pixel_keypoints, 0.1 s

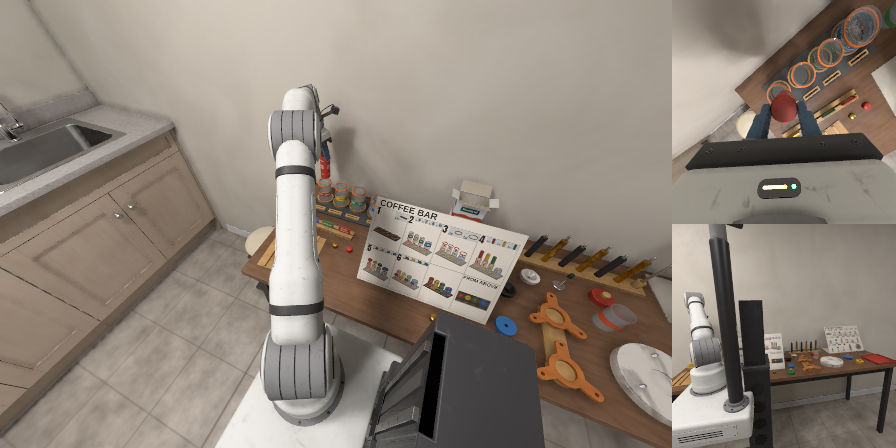R -46 -272 936, 21 56 80, 55 61 -57, 38. Base. Head -66 47. Camera 757, 0 -68 -73

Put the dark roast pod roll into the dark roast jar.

R478356523484391518489399527 B500500500 E500500
